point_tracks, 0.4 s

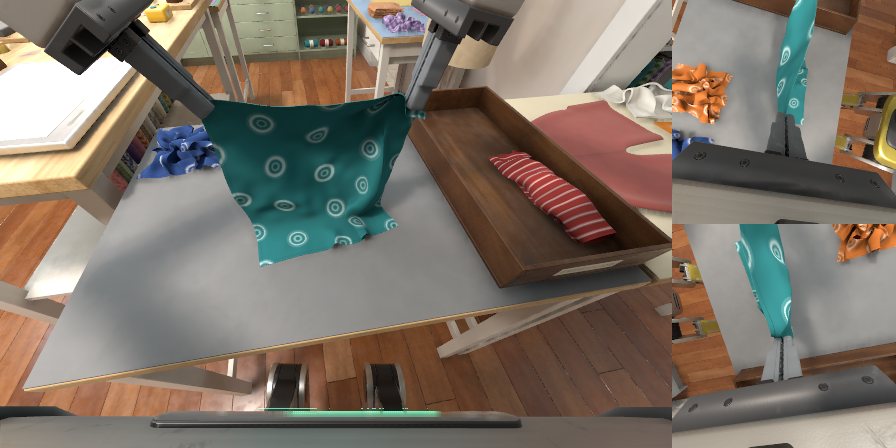R 101 -159 300, -20 62 76, -17 -79 59, 2. L -150 -134 263, 51 44 74, 17 79 -59, 2. Base. Head 0 53. Camera 352, 0 -61 -80
0: (478.6, -44.9, 0.209)
1: (418.8, 100.0, 0.294)
2: (412.2, 91.6, 0.307)
10: (45.6, -33.9, 0.175)
11: (196.9, 105.9, 0.257)
12: (200.1, 96.4, 0.270)
base: (0.000, 0.000, 0.000)
head: (0.001, 0.920)

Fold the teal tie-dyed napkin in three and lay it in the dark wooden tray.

0: (514.4, -91.9, 0.170)
1: (439.2, 92.0, 0.255)
2: (429.7, 81.6, 0.270)
10: (-58.3, -122.0, 0.128)
11: (168.7, 82.5, 0.209)
12: (174.0, 73.0, 0.221)
